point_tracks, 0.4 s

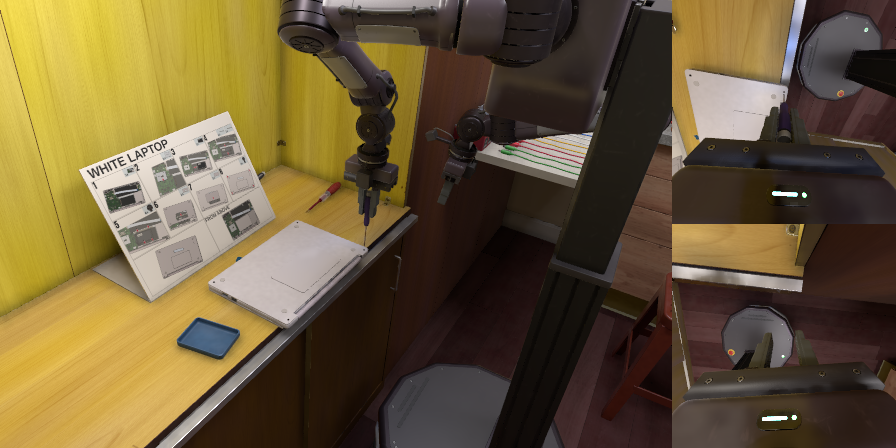R 287 -74 1372, -21 79 57, 38 -47 79, 32. L 73 -32 1194, -5 84 54, 88 29 -37, 15. Base. Camera 1501, 5 -84 -54
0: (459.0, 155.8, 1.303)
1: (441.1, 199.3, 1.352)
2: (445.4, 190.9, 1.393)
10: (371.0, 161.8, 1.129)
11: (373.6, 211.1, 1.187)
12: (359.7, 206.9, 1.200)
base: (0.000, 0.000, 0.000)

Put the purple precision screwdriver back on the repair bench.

0: (453.5, 148.4, 1.281)
1: (433.7, 192.4, 1.328)
2: (440.6, 185.4, 1.368)
10: (366.7, 153.7, 1.120)
11: (369.9, 201.8, 1.184)
12: (361.7, 200.0, 1.191)
